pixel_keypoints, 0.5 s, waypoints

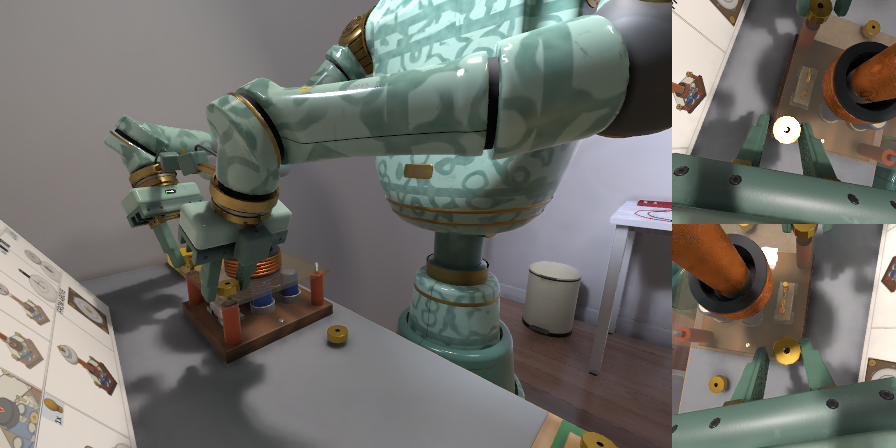R -243 52 510, 43 90 -1, -47 21 -86, 37. L -141 78 395, -32 79 52, 69 -17 70, 35. Base. Camera 1046, -2 -97 -23

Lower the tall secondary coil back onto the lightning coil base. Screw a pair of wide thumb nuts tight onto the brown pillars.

R320450479366541480338555486 L411473530411577518376594525 B500500499
